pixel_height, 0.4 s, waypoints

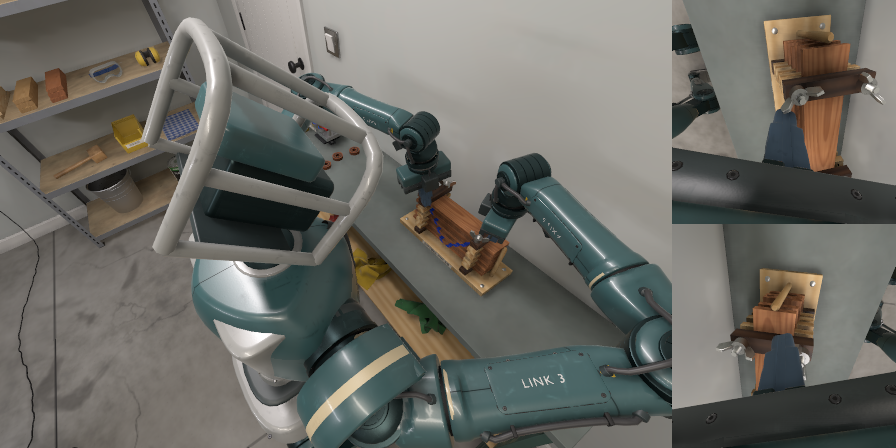R 287 577 419, 9 98 15, -63 17 -76, 0. L 162 578 542, 17 98 2, 95 -17 25, 0. Base. Camera 750, -8 76 64, 99 11 0

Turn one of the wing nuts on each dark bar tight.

R483245173499499500501 L413193171500500500500 B500500500
